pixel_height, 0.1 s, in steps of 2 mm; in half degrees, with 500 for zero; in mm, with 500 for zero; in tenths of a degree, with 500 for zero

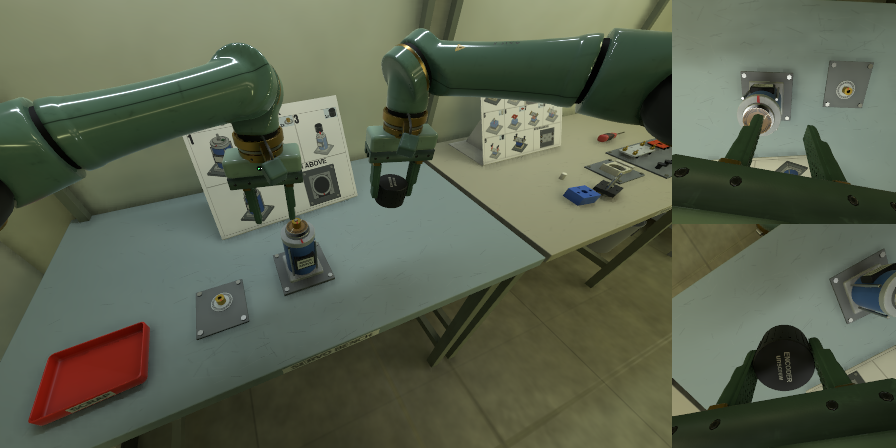R 109 300 416, -1 100 -1, -99 -1 -11, 57. L -110 305 350, 0 100 -2, -98 0 -19, 48. Base. Camera 1356, 0 69 73, 100 0 0

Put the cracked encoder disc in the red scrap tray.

R407187528499504499488 L288206521502500500500 B500500500
